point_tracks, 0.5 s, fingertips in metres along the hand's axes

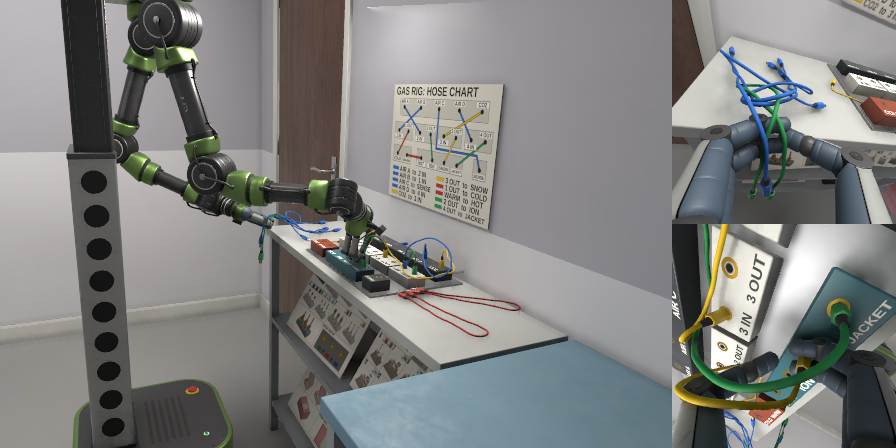R 67 89 1455, 5 84 53, -58 46 -67, 9, tips 0 -14 130, 12 13 131, -12 12 130. L -217 2 1791, 87 37 32, 32 5 -95, 0, tips 0 3 129, 12 -2 131, -12 -3 130. Base. Camera 1334, 3 -97 -24
0: (357.8, 218.3, 1.391)
1: (362.0, 252.2, 1.465)
2: (356.3, 257.4, 1.446)
3 thumb: (0.000, -0.014, 0.130)
4 index: (0.012, 0.013, 0.131)
5 middle: (-0.012, 0.012, 0.130)
10: (239.2, 210.6, 1.753)
11: (272.4, 223.9, 1.781)
12: (271.2, 223.6, 1.800)
13 thumb: (0.000, 0.003, 0.129)
14 index: (0.012, -0.002, 0.131)
15 middle: (-0.012, -0.003, 0.130)
base: (0.000, 0.000, 0.000)

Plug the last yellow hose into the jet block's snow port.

0: (357.0, 221.0, 1.394)
1: (361.5, 254.4, 1.469)
2: (355.3, 260.1, 1.448)
3 thumb: (0.000, -0.015, 0.130)
4 index: (0.012, 0.014, 0.131)
5 middle: (-0.012, 0.014, 0.132)
10: (239.3, 210.6, 1.753)
11: (272.5, 223.9, 1.782)
12: (271.3, 223.6, 1.801)
13 thumb: (0.000, -0.003, 0.125)
14 index: (0.012, 0.003, 0.127)
15 middle: (-0.012, 0.003, 0.128)
